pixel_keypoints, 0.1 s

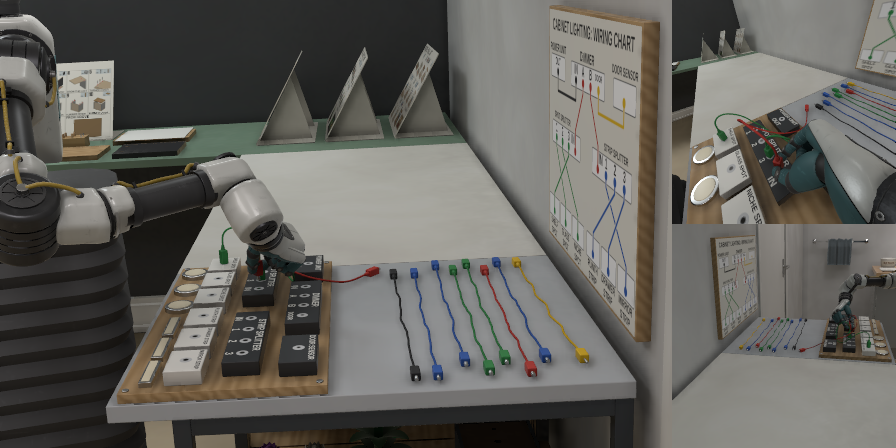R -125 70 1606, -39 61 69, 76 -21 62, 1, tips 16 35 125, 16 59 126, 7 44 65, -10 43 58, -21 42 52. Base. Camera 1363, -6 -97 -25

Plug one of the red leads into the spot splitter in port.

R450496500420565501428561499t502509498i501491497m500501500r500500500l500499500 B500500500
